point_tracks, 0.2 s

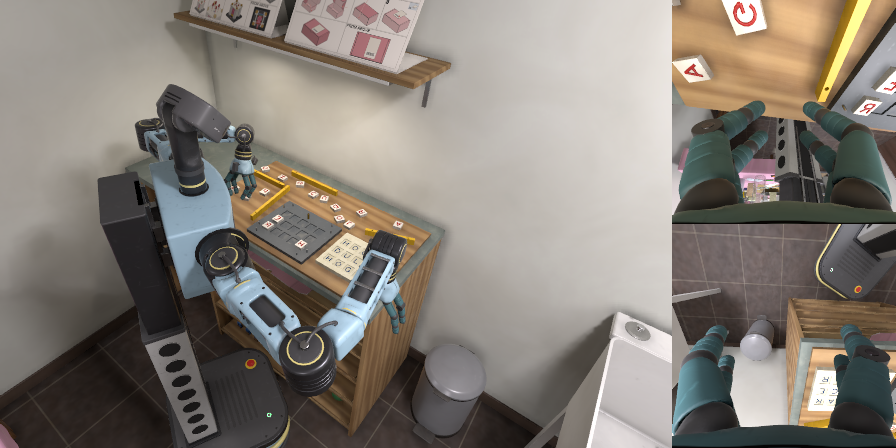R 102 222 1001, -6 77 64, -83 -39 40, 112, tips 19 -66 131, 19 66 131, -19 66 131, -19 -66 131. L -359 -115 1468, -17 92 36, 91 29 -31, 37, tips 18 27 131, 19 -27 131, -19 -26 131, -19 26 131. Base. Camera 967, 5 -77 -64
0: (381.2, 278.4, 0.925)
1: (398.3, 323.1, 0.975)
2: (353.1, 298.4, 1.027)
3: (0.019, -0.066, 0.131)
4: (0.019, 0.066, 0.131)
5: (-0.019, 0.066, 0.131)
6: (-0.019, -0.066, 0.131)
10: (241.5, 160.9, 1.425)
11: (245.2, 194.3, 1.459)
12: (232.4, 190.2, 1.477)
13: (0.018, 0.027, 0.131)
14: (0.019, -0.027, 0.131)
15: (-0.019, -0.026, 0.131)
16: (-0.019, 0.026, 0.131)
base: (0.000, 0.000, 0.000)

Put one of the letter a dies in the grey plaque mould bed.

0: (381.1, 278.4, 0.925)
1: (398.3, 323.1, 0.975)
2: (353.1, 298.5, 1.027)
10: (226.0, 158.4, 1.451)
11: (231.1, 191.0, 1.489)
12: (217.8, 187.4, 1.503)
13: (0.018, 0.028, 0.131)
14: (0.019, -0.026, 0.131)
